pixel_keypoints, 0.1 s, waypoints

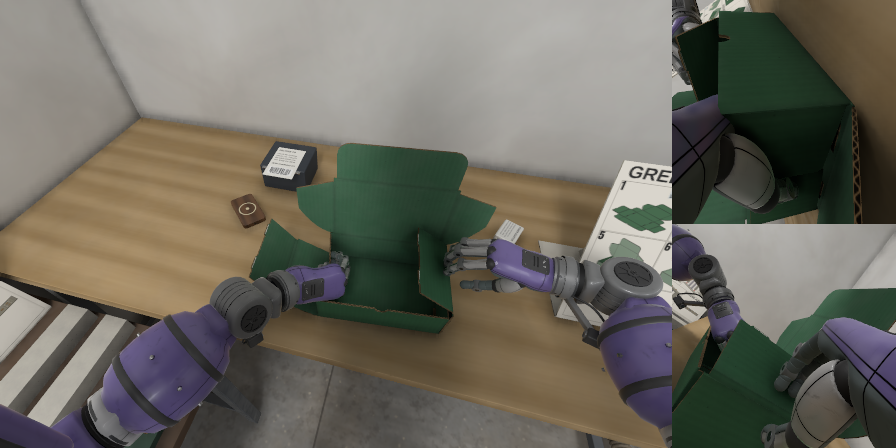R 219 93 552, -60 28 75, -71 -62 -33, 35, tips 15 21 124, 21 70 125, 4 72 125, -12 73 122. L -12 88 629, 12 -27 95, -99 -8 10, 0, tips 14 -40 124, 22 -52 126, 5 -52 126, -13 -52 122. Base. Camera 574, 0 -65 -76

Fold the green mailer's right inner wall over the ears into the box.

R668550514618587519595566518t500500500i501504501m500500500r500500499 L484610521488567517497568517t504474488i498516493m499509496r501504498 B500500500
